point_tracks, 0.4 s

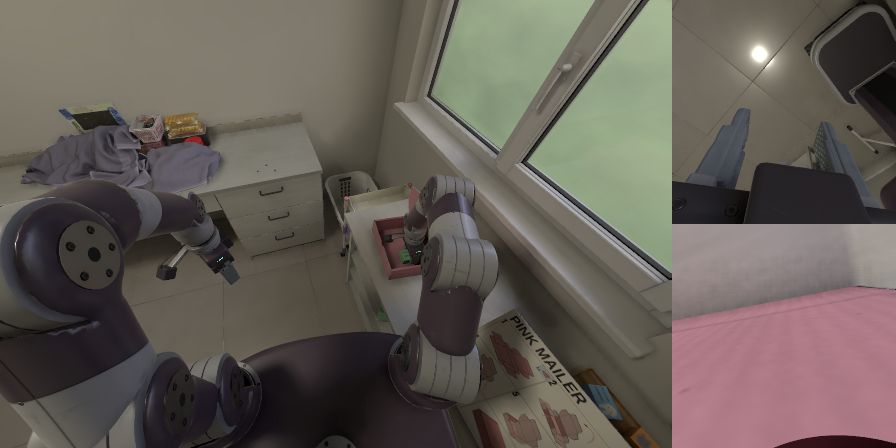R 294 121 933, 17 59 79, 16 77 -61, 48. L -281 116 604, -1 62 78, 74 53 -41, 60. Base. Camera 840, 0 -62 -78
0: (412.6, 237.3, 0.838)
1: (407.0, 246.6, 0.954)
2: (413.1, 261.3, 0.912)
10: (204.5, 242.4, 0.510)
11: (233.5, 278.4, 0.588)
12: (216.2, 259.4, 0.621)
base: (0.000, 0.000, 0.000)

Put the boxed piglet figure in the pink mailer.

0: (412.2, 238.4, 0.843)
1: (406.7, 247.6, 0.958)
2: (412.7, 261.9, 0.918)
